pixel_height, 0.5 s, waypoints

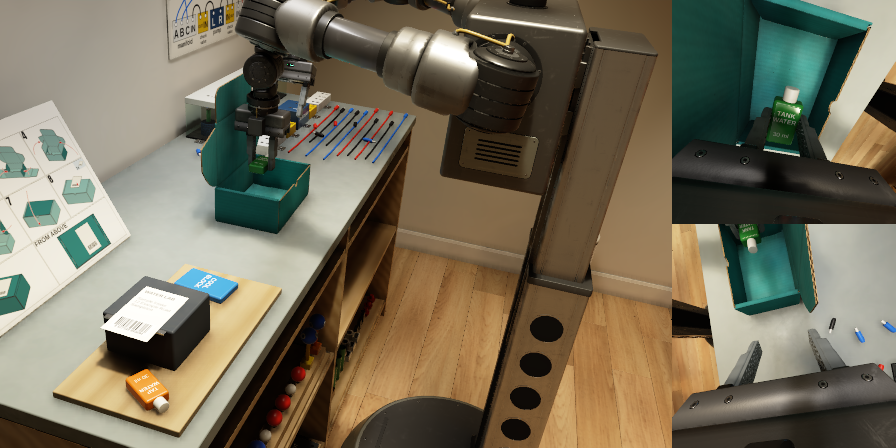R -86 493 1489, -12 89 -45, -96 1 27, 66. L -120 543 1267, 0 100 -1, 96 -1 -27, 35. Base. Camera 663, 4 47 88, 100 -8 0

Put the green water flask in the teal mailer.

R284109170 L267185042501499500496
